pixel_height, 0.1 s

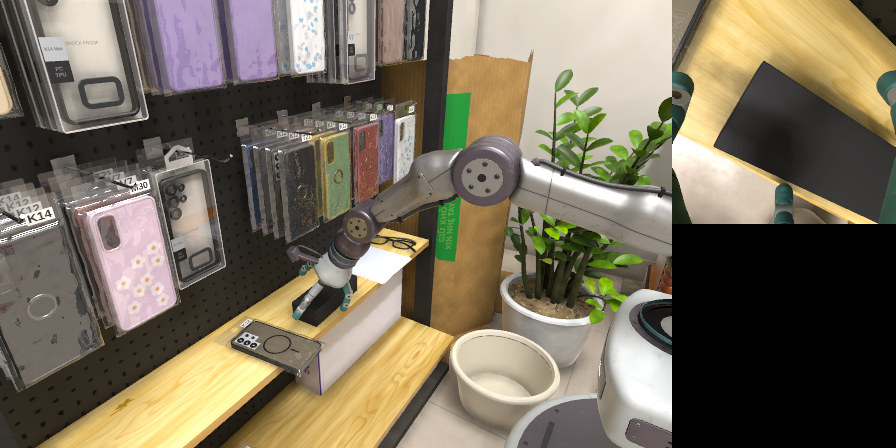R -60 496 736, -45 86 25, 49 0 87, 119, tips 0 -67 123, 58 34 123, -58 33 123. Camera 540, -1 41 91, 100 3 0

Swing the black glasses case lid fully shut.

R316296046500500500500t500497499i503502499m497502499
